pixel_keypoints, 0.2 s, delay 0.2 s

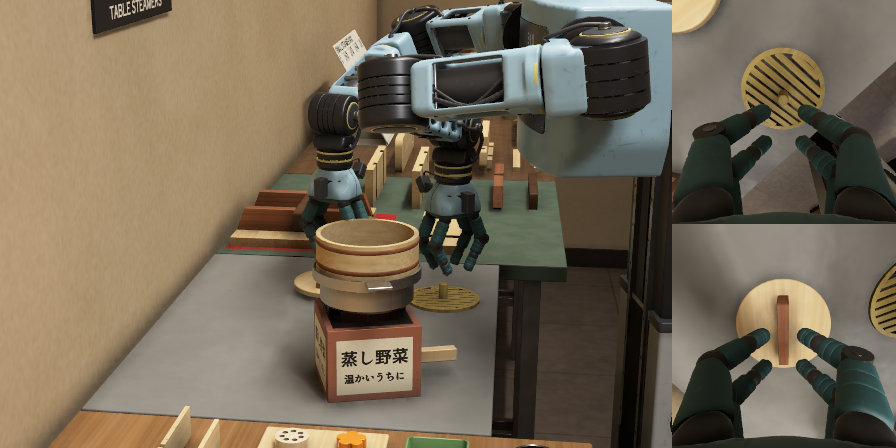R -2 35 1864, 0 96 27, 85 14 -50, 25, tips 19 -21 131, 19 21 131, -19 21 131, -19 -21 131. L 185 60 1795, 1 96 28, 86 -15 48, 25, tips 18 21 131, 19 -20 131, -19 -21 131, -19 20 131. Base. Camera 1471, -1 -96 -27

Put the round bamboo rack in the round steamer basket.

R498425500486527501511533500t500500500i500500500m500500500r500500500 L611453500624558499596563502t500501500i500500500m500500500r500500500 B500500500
